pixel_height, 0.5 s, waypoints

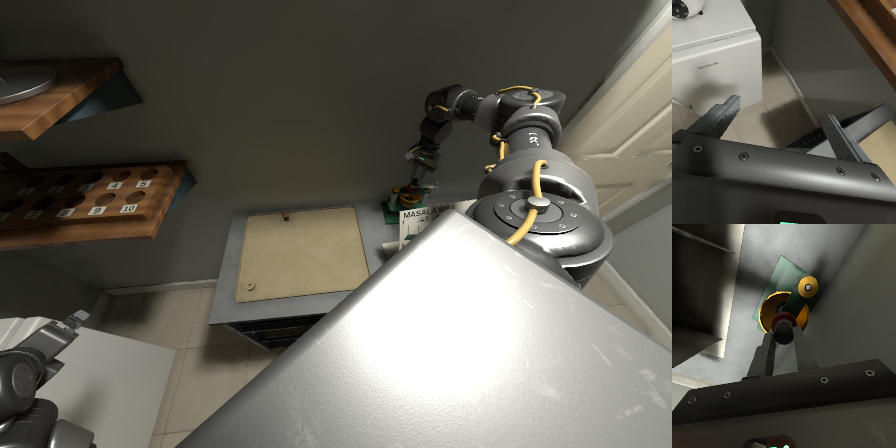R 310 589 654, 0 100 1, -71 -1 70, 25. L -546 475 69, -61 69 39, 54 0 84, 110. Base. Head -41 54. Camera 812, 0 80 59, 100 0 0

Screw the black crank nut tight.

R415177222499500500512 L047340338500500500500 B500500500
